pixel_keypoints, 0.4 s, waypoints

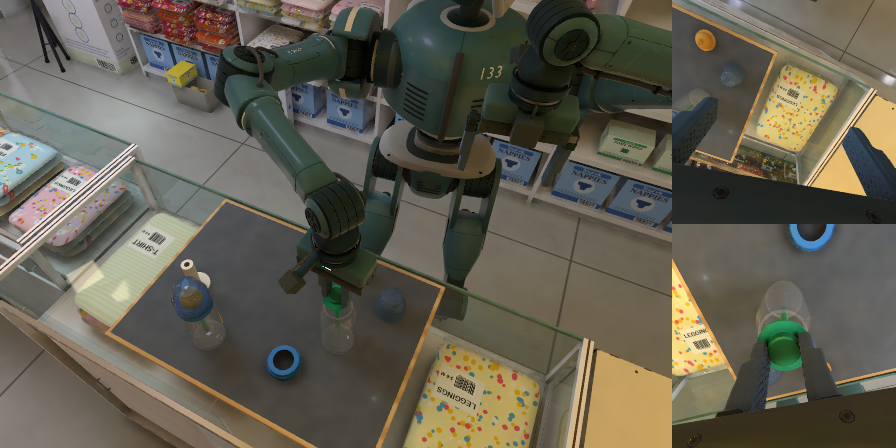R 1 113 726, 1 63 78, -86 -40 33, 26. L 247 -81 652, -1 64 77, 96 21 -17, 110. Base. Camera 817, 0 -63 -77

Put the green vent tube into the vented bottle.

R500552530511621528490605525 L695312499712428500622403500 B500500500
